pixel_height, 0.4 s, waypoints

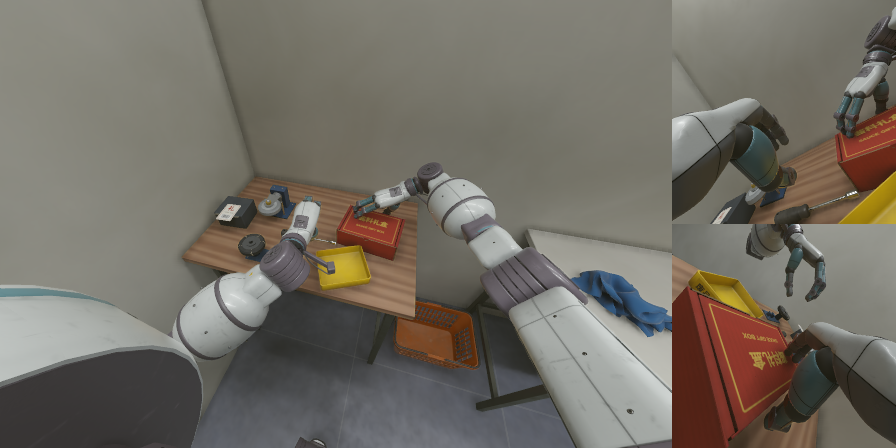R 140 605 645, -39 88 26, -90 -31 -31, 106, tips 21 -4 153, 29 124 153, 6 120 154. L -72 503 504, 2 75 66, -10 66 -74, 43, tips 21 -26 153, 30 -89 155, 5 -89 154. Base. Head 22 46. Camera 682, 0 72 70, 100 0 0

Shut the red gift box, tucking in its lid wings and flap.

R371210086498502504497t500500500i501494502m500500500 L280214183500500502499t500500500i500500500m500500500 B500500500
